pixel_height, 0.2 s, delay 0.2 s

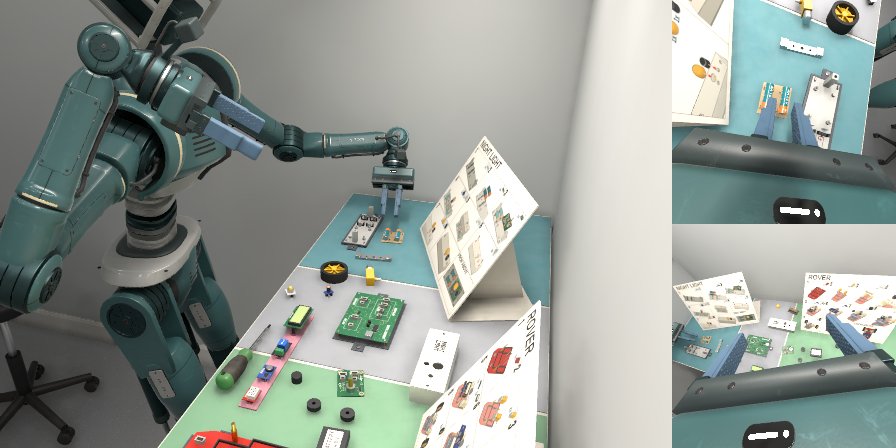R -115 246 765, 83 55 6, 9 -2 -100, 110. L 136 670 1412, -13 73 -68, -98 1 20, 22. Base. Camera 732, 0 45 89, 100 1 0

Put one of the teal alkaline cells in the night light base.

L386222040
